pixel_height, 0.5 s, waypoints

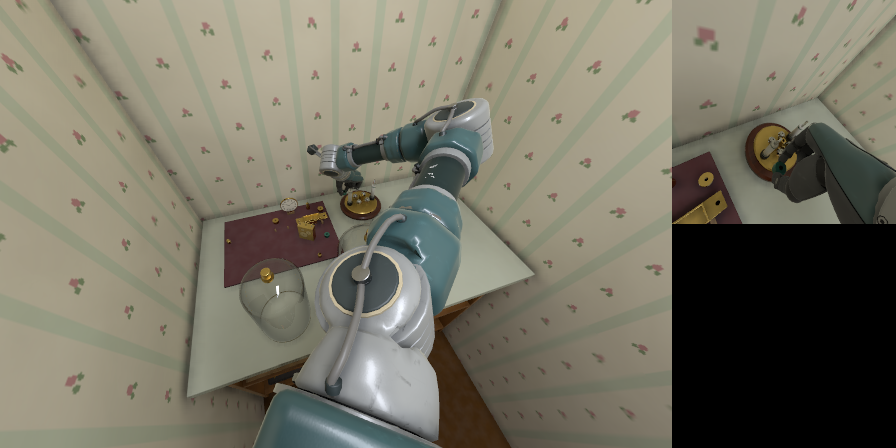R 30 547 641, -10 99 7, 67 2 74, 6, tips 15 32 124, 16 61 125, 7 45 63, -10 43 56, -22 42 50. Base. Head -73 49. Camera 697, 0 75 66, 100 0 0

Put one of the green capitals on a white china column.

R350180158500499499494t502516495i502485495m500500500r500501500l500500500 B500500500
